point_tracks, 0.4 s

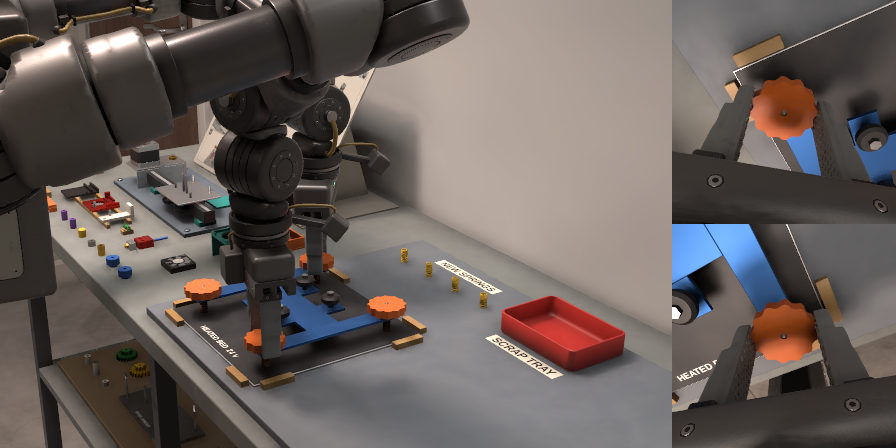R -82 129 1183, 1 93 36, 32 34 -88, 46. L -26 46 1402, 1 94 35, -8 35 -93, 46. Camera 1456, -1 -93 -36
0: (260.3, 238.6, 1.140)
1: (256.4, 323.2, 1.212)
2: (271.2, 348.0, 1.154)
10: (314.7, 172.8, 1.360)
11: (313.6, 266.0, 1.371)
12: (318.4, 247.6, 1.433)

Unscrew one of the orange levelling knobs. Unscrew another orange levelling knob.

0: (259.8, 239.0, 1.140)
1: (253.9, 321.9, 1.216)
2: (272.9, 350.2, 1.150)
10: (314.3, 172.8, 1.360)
11: (313.5, 268.2, 1.365)
12: (317.8, 245.6, 1.440)
